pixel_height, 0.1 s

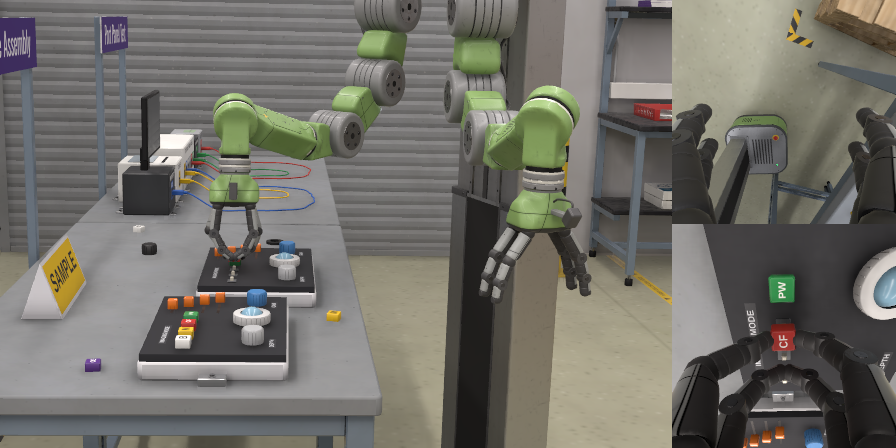R -182 441 1828, 0 99 -14, 100 0 5, 14, tips 18 -15 145, 18 15 145, -18 5 145, -18 -4 145. L 305 390 1442, 0 100 0, -94 0 -34, 126, tips 18 74 147, 18 -74 147, -18 -74 147, -18 74 147. Base. Camera 518, 0 20 98, 100 -2 0

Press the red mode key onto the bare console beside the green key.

R233256070500500500486t500539473i498446450m500450447r500551444 L535287127 B500500500
